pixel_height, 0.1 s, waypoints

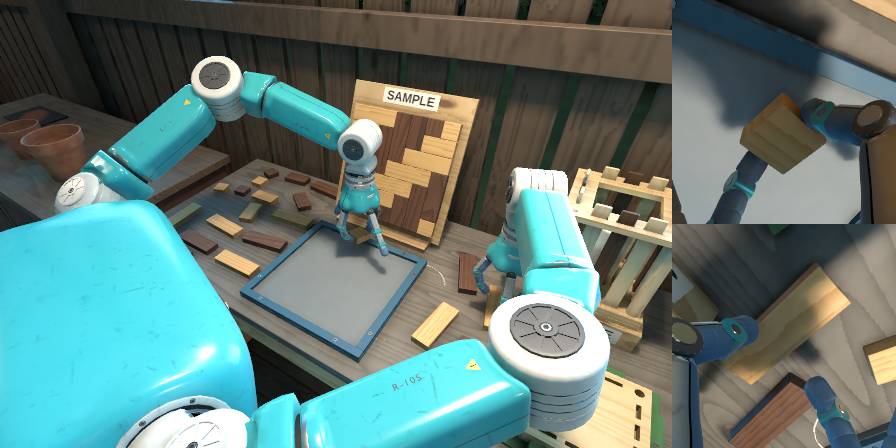R 283 527 476, 0 100 0, -92 0 40, 43, tips 0 -28 123, 96 0 108, 0 28 123, -96 0 108. L 33 524 656, -1 100 -1, 84 1 54, 32, tips 0 22 124, 88 0 114, 0 -23 123, -87 0 116. Base. Camera 588, -2 60 80, 100 4 0

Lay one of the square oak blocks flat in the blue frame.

R501291059t500500499i500500500m500500500r500500500 L393250057501467500486t500496499i501500500m500505499r497500496 B499500500
